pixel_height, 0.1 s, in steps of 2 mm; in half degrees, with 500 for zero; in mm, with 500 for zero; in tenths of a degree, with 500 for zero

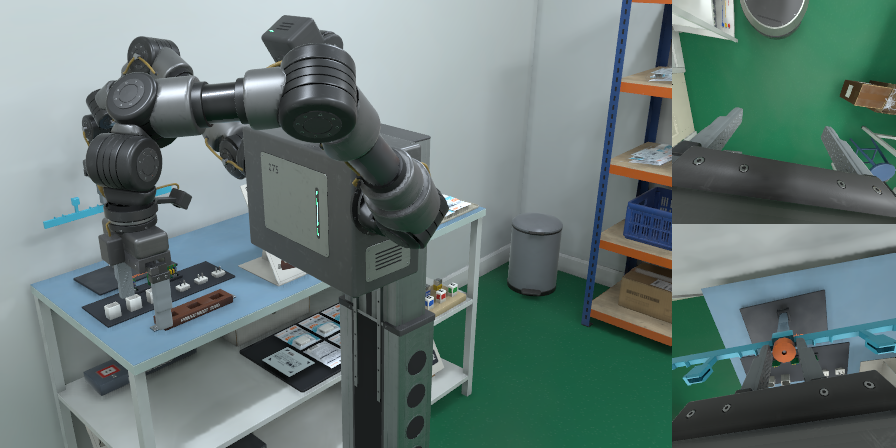R -658 669 1887, 0 100 0, 67 0 74, 35. L -280 471 876, 0 100 0, 64 0 -77, 110. Base. Camera 1703, -1 38 93, 100 2 0

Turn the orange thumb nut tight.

R110196517500443500500 L143303616 B500500500
